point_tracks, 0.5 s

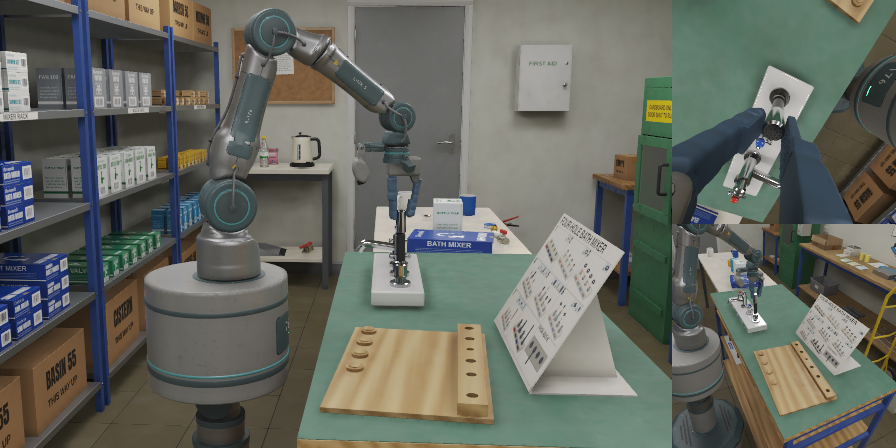R 154 -24 1853, 1 98 18, -100 2 -7, 25. Base. Camera 528, 0 -98 -17
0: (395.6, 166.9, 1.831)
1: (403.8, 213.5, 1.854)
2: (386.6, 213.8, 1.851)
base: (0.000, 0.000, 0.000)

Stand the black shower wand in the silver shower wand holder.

0: (395.4, 166.9, 1.831)
1: (406.4, 213.4, 1.854)
2: (383.4, 213.8, 1.850)
